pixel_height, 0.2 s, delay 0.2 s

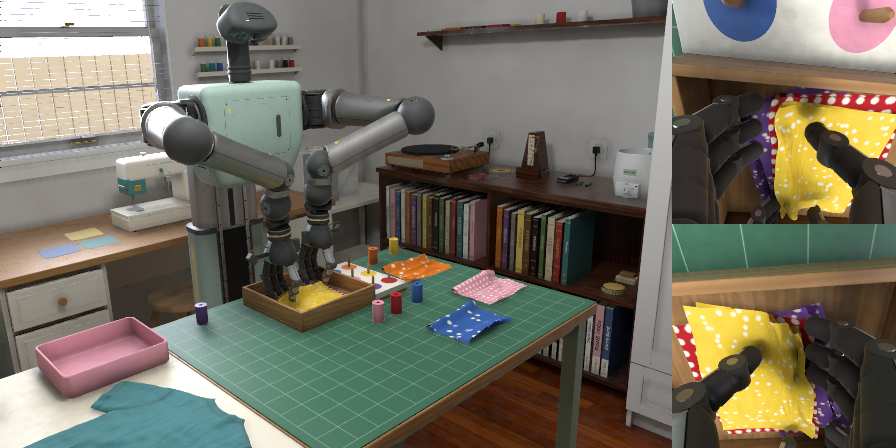R -151 581 1448, 4 100 3, -68 0 73, 35, tips 0 -28 145, 23 25 147, 0 25 147, -23 26 147. L -69 577 1553, -4 100 -4, 68 0 -73, 34, tips 0 27 145, 23 -25 147, 0 -25 147, -23 -24 146. Base. Camera 624, -1 27 96, 100 4 0

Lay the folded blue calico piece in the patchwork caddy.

R281290045500500500502t500499500i500502500m500501500r500501500 L317272055500500500502t500501500i500499500m500499500r500498500 B500500500
